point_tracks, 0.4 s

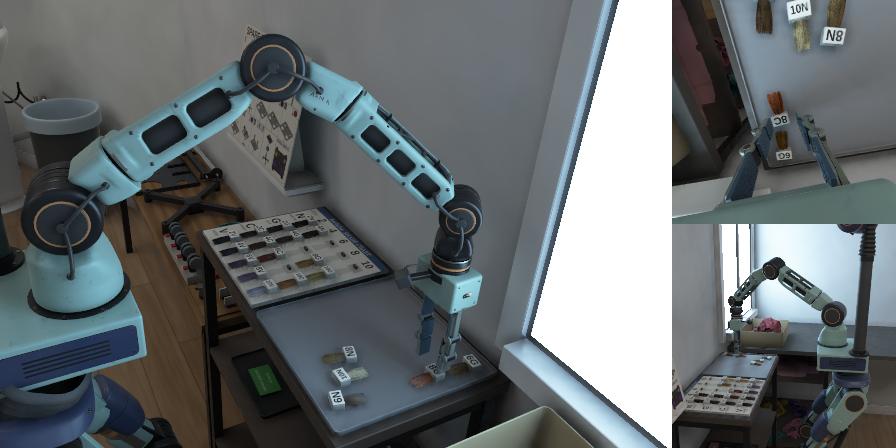R 172 225 1071, -7 87 48, -53 -44 73, 42. Base. Camera 760, 5 -87 -48
0: (443.3, 295.2, 1.014)
1: (444.5, 361.5, 1.049)
2: (421.7, 340.6, 1.094)
base: (0.000, 0.000, 0.000)

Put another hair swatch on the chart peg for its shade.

0: (446.5, 299.0, 1.011)
1: (448.2, 365.5, 1.045)
2: (425.2, 344.5, 1.091)
